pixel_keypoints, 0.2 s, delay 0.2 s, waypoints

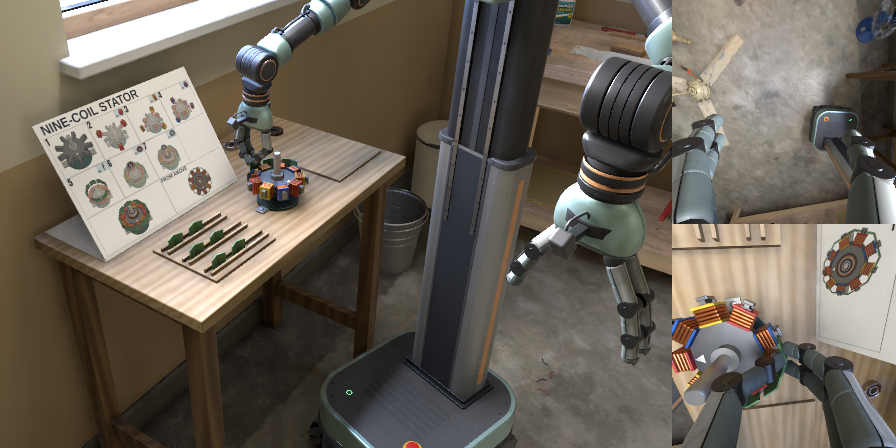R -194 -155 1589, -10 80 59, -82 -40 41, 0, tips 0 -6 145, 12 5 146, -12 6 146. L 255 90 722, -3 84 55, -65 -44 63, 126, tips 0 75 145, 12 -74 147, -12 -74 147. Base. Camera 835, 4 -84 -54

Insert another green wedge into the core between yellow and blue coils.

R419339503421409503414405503t500512494i500490496m500491496 L762481500680573500797678500 B500500500
